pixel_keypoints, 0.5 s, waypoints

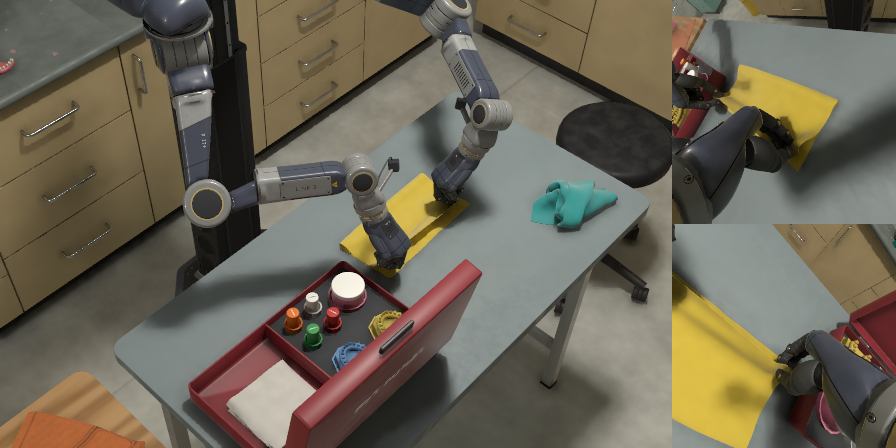R 102 73 1978, -20 54 82, 79 59 -20, 0, tips 16 45 122, 24 56 126, 6 52 123, -10 43 56, -22 42 51. L 266 -68 2105, 24 58 78, 90 -43 5, 0, tips 18 -44 122, 24 -57 125, 6 -57 125, -10 -43 56, -22 -42 51. Base. Camera 2353, 0 -67 -74

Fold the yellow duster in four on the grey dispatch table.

R562508501544549501552558501t501514494i497489496m499494497r500500500l501499500 L611404503621454503613458502t500486494i498510496m500509496r500500500l501501501 B500500500
